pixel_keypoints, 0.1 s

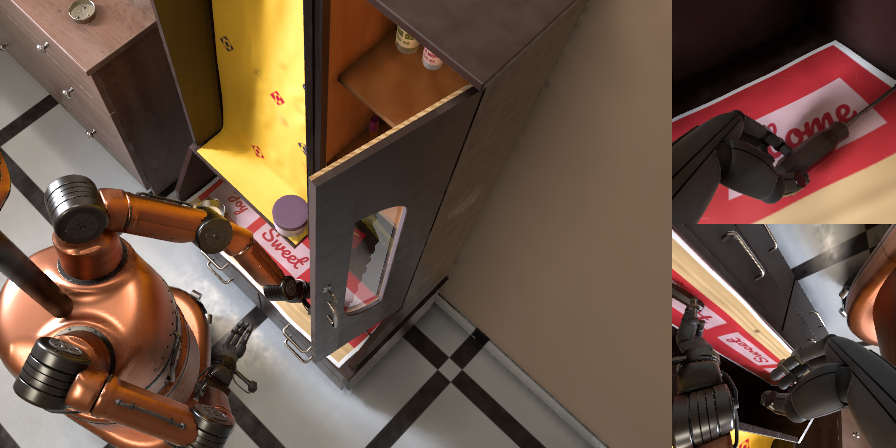R -230 278 1953, 52 -82 24, -29 9 95, 13, tips 12 27 104, 18 52 105, 3 52 105, -11 53 103. L -35 237 2134, 22 70 68, -59 65 -47, 11, tips 13 -23 104, 13 -55 105, 6 -36 58, -8 -34 52. Camera 2425, 3 -39 -92

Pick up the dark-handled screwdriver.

R389713500t500500500i500500500m500500500r500500500 L477580500485623501489616499t501485495i503515495m500500498r500500498
